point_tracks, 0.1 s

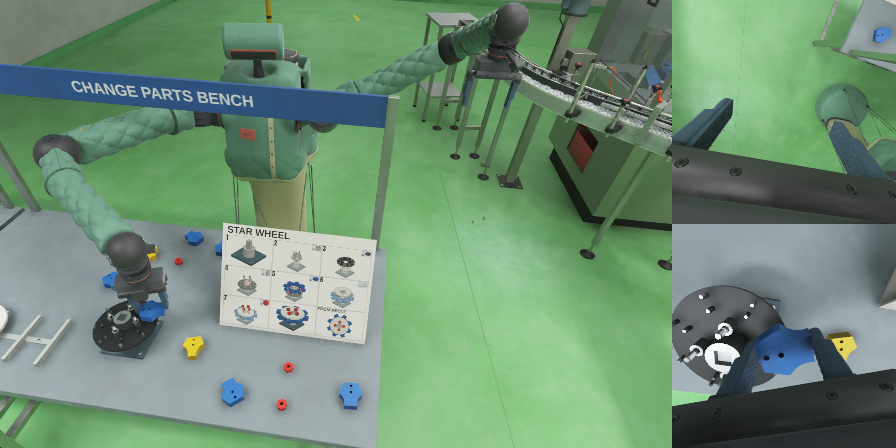R -489 218 1035, -3 75 66, 97 -14 20, 57. L 429 -348 1109, -3 75 66, -100 -6 2, 110. Base. Camera 970, 3 -75 -66
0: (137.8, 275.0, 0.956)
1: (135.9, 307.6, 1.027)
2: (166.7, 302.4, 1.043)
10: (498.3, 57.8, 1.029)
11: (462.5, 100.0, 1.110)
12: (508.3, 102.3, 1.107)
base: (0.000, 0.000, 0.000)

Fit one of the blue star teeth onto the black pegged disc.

0: (137.9, 275.9, 0.957)
1: (138.0, 308.0, 1.029)
2: (164.9, 303.4, 1.043)
10: (498.4, 57.9, 1.029)
11: (462.5, 100.1, 1.110)
12: (508.4, 102.4, 1.107)
